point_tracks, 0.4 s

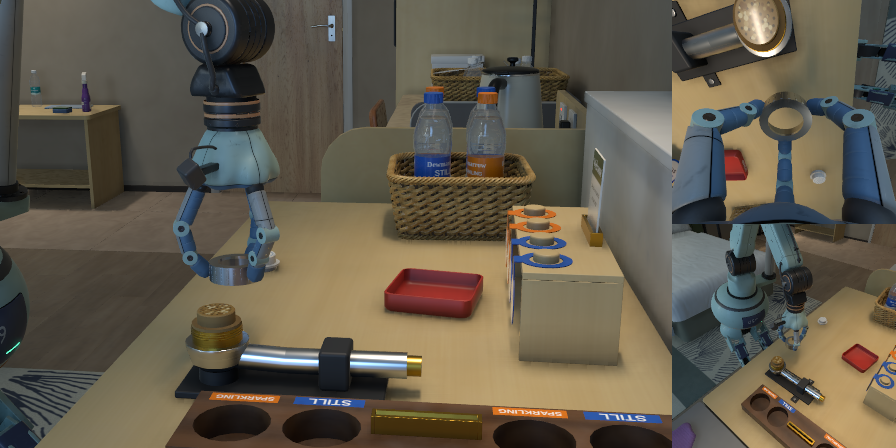R -107 43 943, 1 97 24, -63 -18 76, 51, tips 0 -32 145, 30 19 146, -27 17 145. Base. Camera 1179, -1 -97 -25
0: (232.8, 153.6, 0.914)
1: (255.2, 269.1, 0.916)
2: (220.3, 255.3, 0.969)
3: (0.000, -0.032, 0.145)
4: (0.030, 0.019, 0.146)
5: (-0.027, 0.017, 0.145)
base: (0.000, 0.000, 0.000)

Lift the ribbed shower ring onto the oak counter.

0: (241.3, 213.9, 0.955)
1: (259.4, 322.2, 0.964)
2: (232.7, 309.2, 1.006)
3: (0.000, 0.006, 0.124)
4: (-0.015, -0.011, 0.111)
5: (0.018, -0.008, 0.112)
